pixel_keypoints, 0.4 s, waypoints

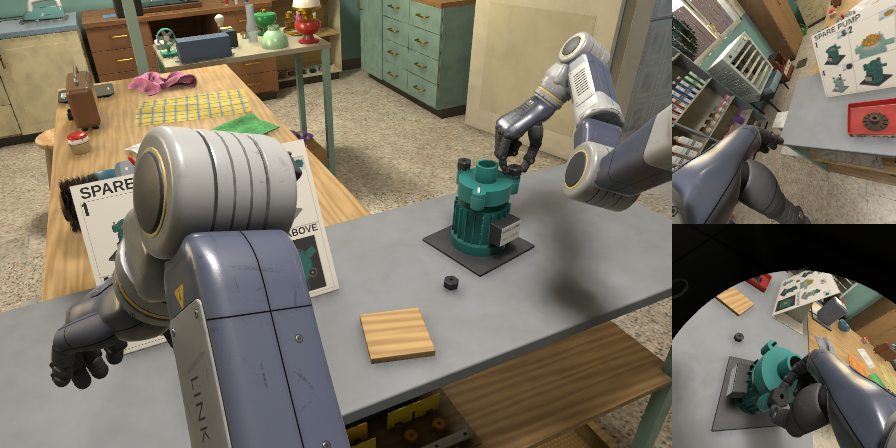R 360 -115 1067, 5 84 54, -99 12 -11, 11, tips 16 28 124, 15 64 126, 6 43 72, -10 40 65, -21 39 58. L -149 129 443, 5 85 53, 89 20 -40, 96, tips 15 12 123, 21 -106 124, 4 -106 125, -13 -107 122, -28 -104 102. Base. Camera 667, -4 -85 -53

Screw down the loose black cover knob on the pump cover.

R685329500682416495672413504t500517495i503484495m500500496r500500496l501501497 L286554499379762499274696499 B500500500
